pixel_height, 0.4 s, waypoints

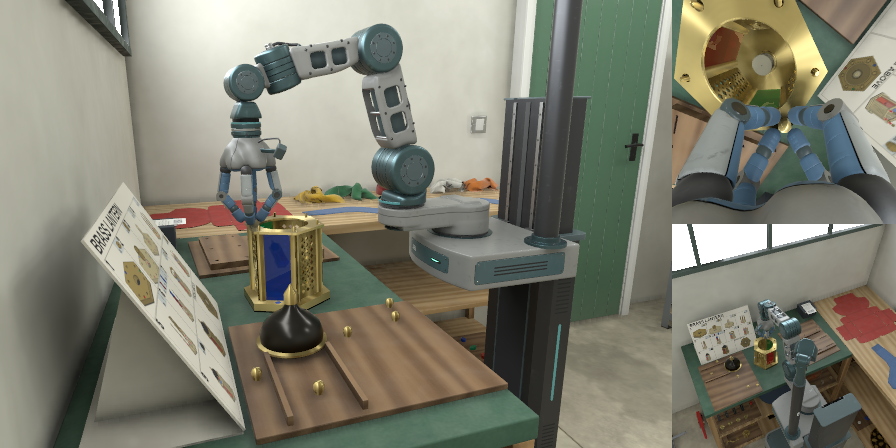R -179 213 965, 0 100 0, -100 0 -9, 19, tips 0 -19 156, 20 0 157, 0 20 156, -20 0 157. Base. Camera 394, 0 24 97, 100 1 0

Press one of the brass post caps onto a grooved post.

R250211186500500500504t500498501i501500501m500502501r498500500 B500500500
